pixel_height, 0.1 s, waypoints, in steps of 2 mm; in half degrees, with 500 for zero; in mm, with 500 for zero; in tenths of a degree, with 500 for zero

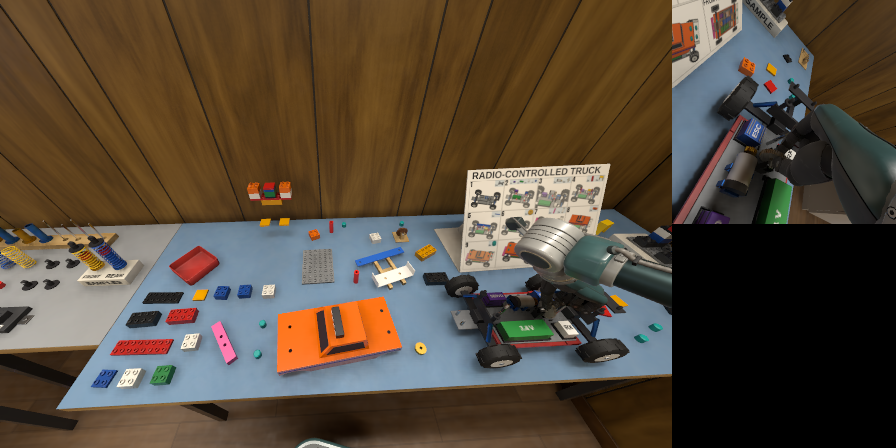R 482 475 250, 7 99 -14, 100 -7 0, 0, tips 15 40 124, 16 57 125, 6 45 63, -10 42 56, -22 42 51. Base. Camera 1391, 0 67 74, 100 0 0

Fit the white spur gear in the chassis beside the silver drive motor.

R550303458500499500500t501507498i501493498m500500500r500499501l500500500 B500499500
